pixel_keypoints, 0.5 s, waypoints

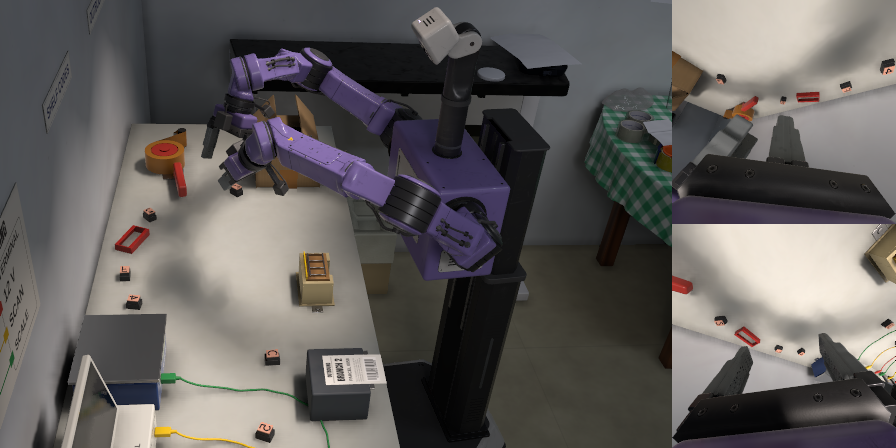R -260 -145 1761, -30 91 28, 76 40 -50, 93. L -242 -92 1683, -54 37 76, -64 40 -65, 0. Base. Camera 1971, 7 -82 -57

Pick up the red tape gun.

R394331509366392509400416516 L415401500386440499394433501 B500500499
